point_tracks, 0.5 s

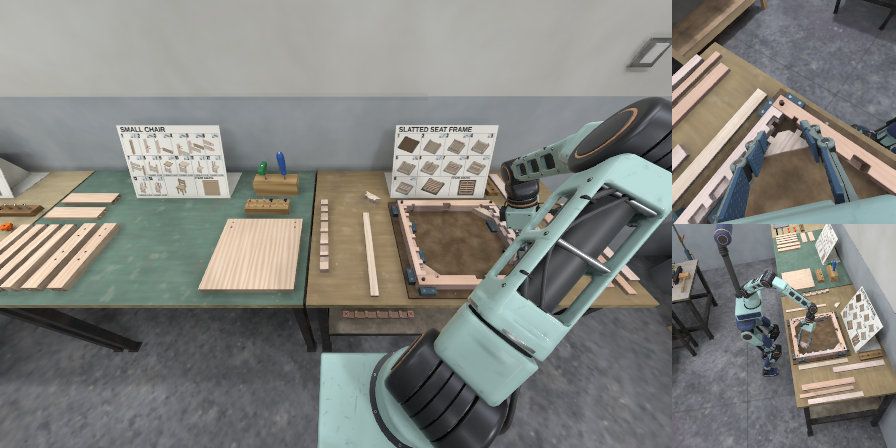R 582 92 692, 39 82 41, -63 57 -53, 58. Base. Head 0 49. Camera 688, 0 -66 -75
0: (522.0, 220.6, 0.642)
1: (525.9, 245.0, 0.712)
2: (521.3, 261.0, 0.671)
base: (0.000, 0.000, 0.000)
head: (-0.001, 0.851)

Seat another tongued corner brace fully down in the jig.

0: (530.7, 229.8, 0.642)
1: (536.8, 255.6, 0.702)
2: (530.4, 269.3, 0.670)
head: (-0.001, 0.849)
